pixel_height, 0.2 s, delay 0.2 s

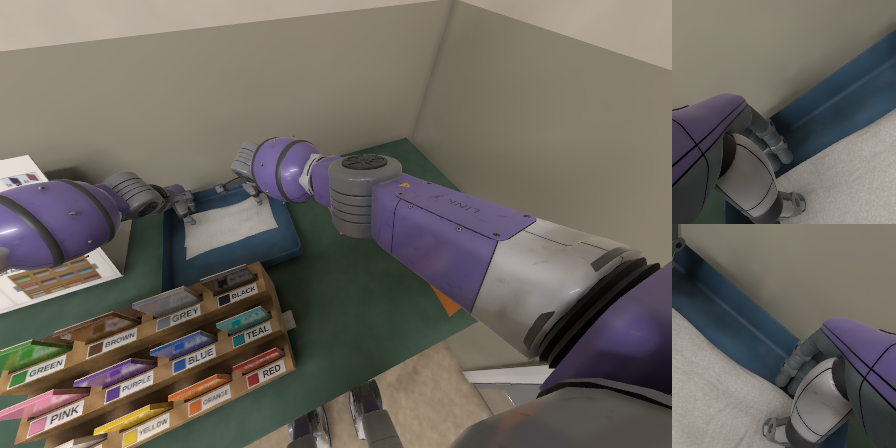R -244 510 463, 0 100 1, -51 -1 86, 33, tips 15 22 124, 21 70 125, 4 71 125, -13 70 122. L -415 509 391, -1 100 1, 39 2 -92, 32, tips 15 -23 124, 21 -70 125, 4 -71 125, -13 -69 122. Base. Head -15 55. Camera 542, 0 82 57, 100 0 0

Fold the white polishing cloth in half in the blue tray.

R255194037500500500498t500501500i499501500m500500500r500500500 L189212039500500500499t500499500i500500500m500500500r500499500 E501500
